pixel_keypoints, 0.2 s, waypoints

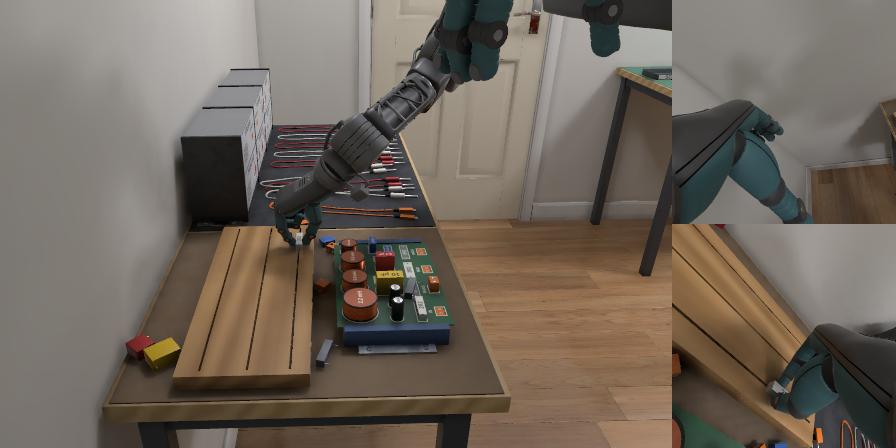R -67 27 993, 0 74 67, -100 1 -2, 1, tips 15 35 124, 16 58 125, 6 44 74, -10 40 65. L 119 -107 326, 1 89 45, 90 -21 38, 96, tips 15 12 123, 21 -106 124, 4 -106 125, -13 -107 122. Base. Camera 514, -1 -89 -45

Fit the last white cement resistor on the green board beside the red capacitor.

R460443501467521500458521500t501513495i502486495m500500497r500500498 B500500500
